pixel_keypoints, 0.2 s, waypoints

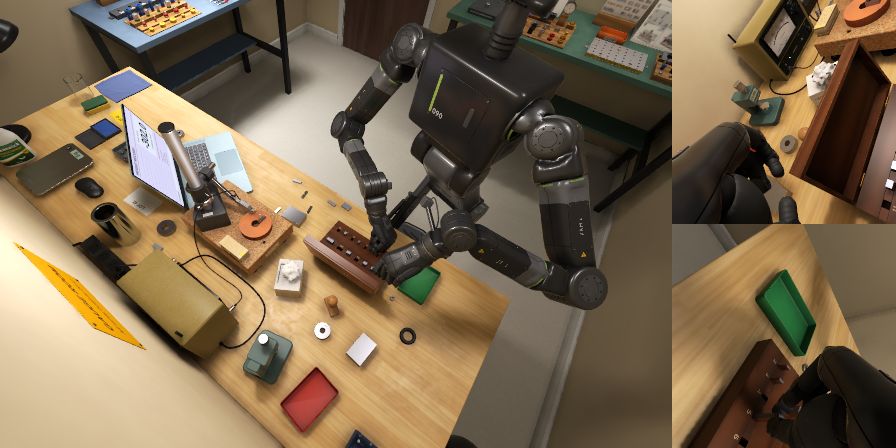R 125 81 1014, -36 70 62, 77 60 -22, 0, tips 15 37 125, 16 52 126, 6 44 66, -10 41 59, -22 41 53. L 146 127 817, -4 54 84, 96 -20 18, 10, tips 17 -29 107, 18 -65 108, 7 -44 74, -10 -40 66, -22 -39 60. Base. Camera 1712, 4 -54 -84

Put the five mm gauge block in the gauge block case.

R553492512533531505541538500t501509498i501497499m500500500r500500501l500500500 L565540499561569501548574499t500501500i500500500m500500499r500500500l501499499 B500500500
